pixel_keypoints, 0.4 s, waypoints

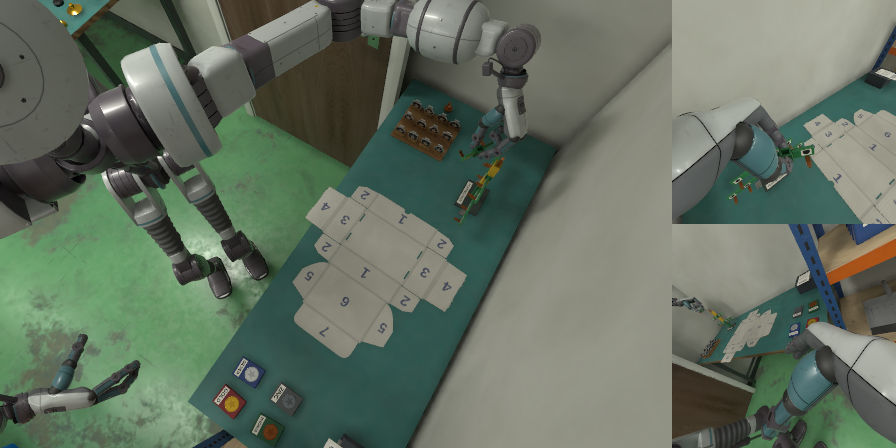R -567 324 956, 31 -64 70, 86 50 7, 119, tips 21 -14 152, 30 130 154, 6 130 155. L 378 -198 1007, -39 45 80, -62 -77 13, 2, tips 21 -43 153, 25 -74 155, 9 -56 79. Base. Camera 1183, 0 -34 -94

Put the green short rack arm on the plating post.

R234762500t500500500i500500500m500500500 L698316502673373499677377500t503483495i502516494m500500500 B500500500
